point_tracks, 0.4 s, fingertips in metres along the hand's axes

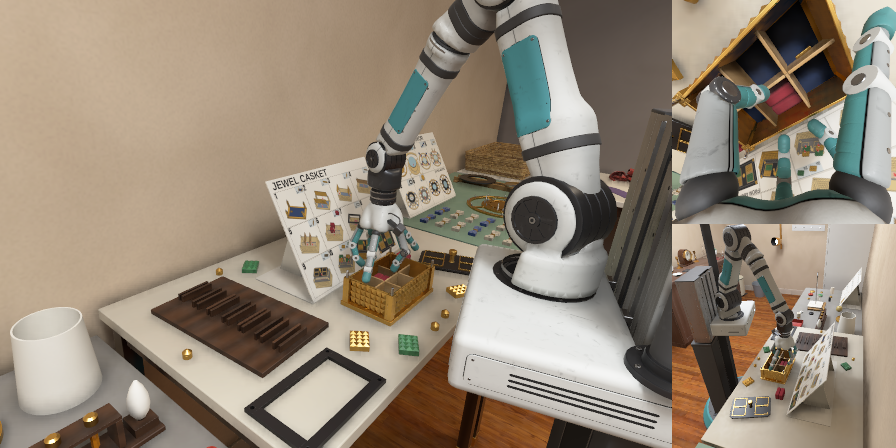R 103 90 1006, -2 94 34, -79 -23 58, 64, tips 0 -40 146, 107 -35 135, 24 33 146, -23 33 146, -110 -36 131. Base. Camera 518, 5 -94 -35
0: (381.1, 213.0, 0.965)
1: (393.5, 265.6, 0.982)
2: (363.6, 255.7, 1.030)
3 thumb: (0.000, -0.040, 0.146)
4 index: (0.107, -0.035, 0.135)
5 middle: (0.024, 0.033, 0.146)
6 ring: (-0.023, 0.033, 0.146)
7 little: (-0.110, -0.036, 0.131)
base: (0.000, 0.000, 0.000)

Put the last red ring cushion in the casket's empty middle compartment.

0: (381.6, 210.0, 0.962)
1: (394.1, 262.9, 0.979)
2: (363.9, 253.0, 1.028)
4 index: (0.113, -0.037, 0.129)
7 little: (-0.113, -0.036, 0.129)
